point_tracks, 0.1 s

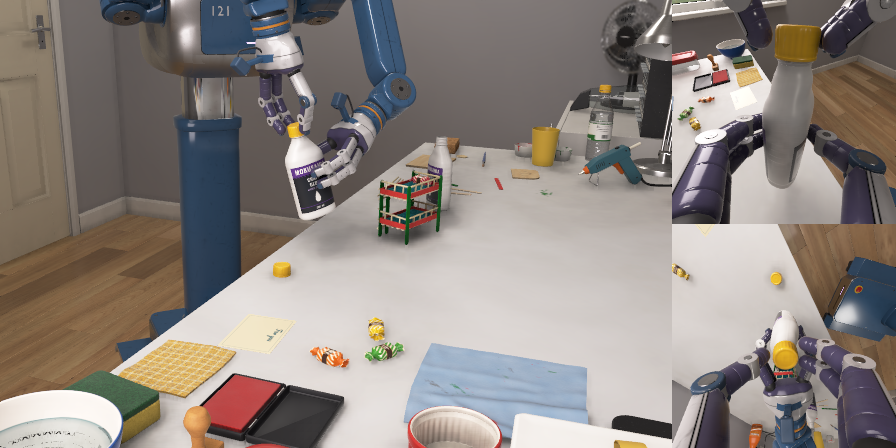R -68 -163 1180, 21 90 38, -65 -17 74, 31, tips 0 -24 145, 12 24 147, -12 24 147. L -40 -84 1217, -61 64 -47, -69 -13 72, 37, tips 0 32 145, 12 -21 146, -12 -23 146. Camera 444, 2 -95 -30
0: (276.0, 50.2, 1.134)
1: (303.0, 124.1, 1.161)
2: (284.0, 122.1, 1.199)
3: (0.000, -0.024, 0.145)
4: (0.012, 0.024, 0.147)
5: (-0.012, 0.024, 0.147)
10: (353.8, 132.1, 1.273)
11: (300.4, 172.2, 1.237)
12: (322.6, 174.8, 1.197)
13: (0.000, 0.032, 0.145)
14: (0.012, -0.021, 0.146)
15: (-0.012, -0.023, 0.146)

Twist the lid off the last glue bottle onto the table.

0: (276.5, 51.6, 1.136)
1: (301.8, 125.1, 1.166)
2: (286.3, 123.5, 1.197)
3: (0.000, -0.021, 0.144)
4: (0.012, 0.021, 0.146)
5: (-0.012, 0.022, 0.146)
10: (353.9, 131.6, 1.274)
11: (303.2, 171.9, 1.232)
12: (319.8, 173.8, 1.202)
13: (0.000, 0.007, 0.137)
14: (0.012, -0.003, 0.140)
15: (-0.012, -0.004, 0.140)
